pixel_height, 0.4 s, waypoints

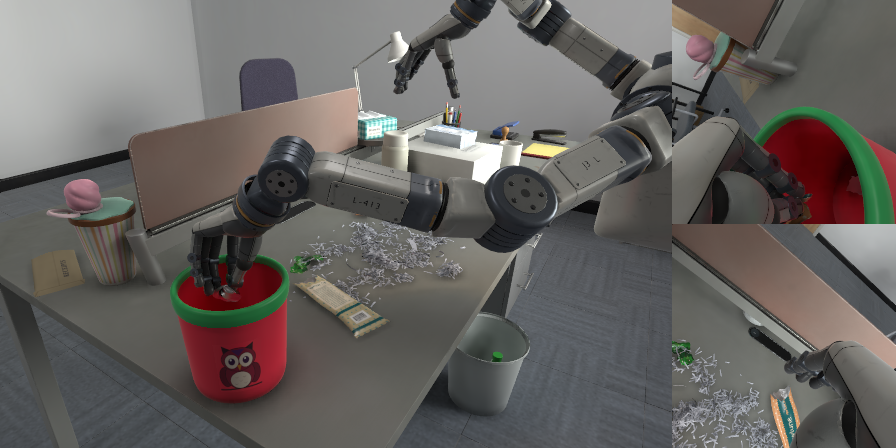R 176 122 899, 0 100 0, -83 0 56, 96, tips 15 -12 123, 21 106 124, 4 106 125, -13 107 122, -28 104 102. L -155 343 540, -21 96 -18, 66 1 -75, 0, tips 15 -39 125, 23 -49 125, 2 -49 126, -13 -47 122, -28 -49 109. Camera 496, 0 41 91, 100 0 0

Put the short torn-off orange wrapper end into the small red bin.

R425089374 L229310110500500501500t503474489i496514494m502507496r500500500l500500500
